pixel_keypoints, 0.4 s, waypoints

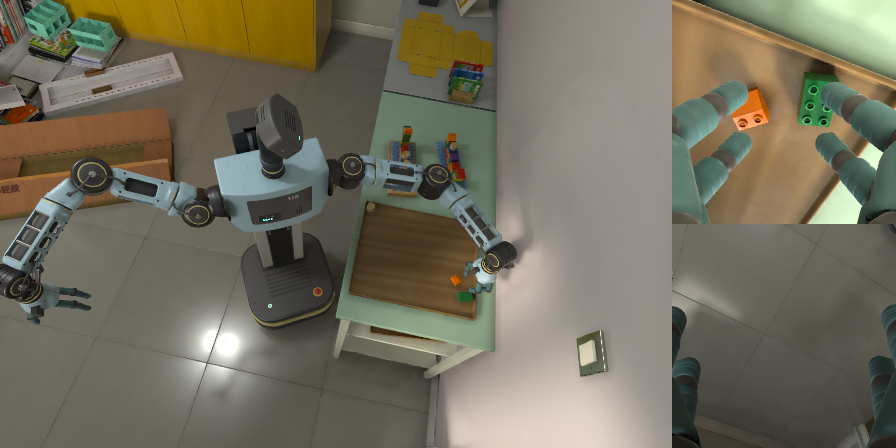R -778 239 1112, -5 48 88, 95 -25 19, 112, tips 19 -66 131, 19 66 131, -19 66 131, -19 -66 131. L 484 199 1371, -6 48 88, 14 87 -47, 42, tips 19 29 131, 19 -29 131, -19 -30 131, -19 30 131. Base. Camera 1358, 5 -48 -88

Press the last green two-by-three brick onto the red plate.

R200604500 L649582500637611501635590498t500500500i500500500m500500500r500500500 B500500500
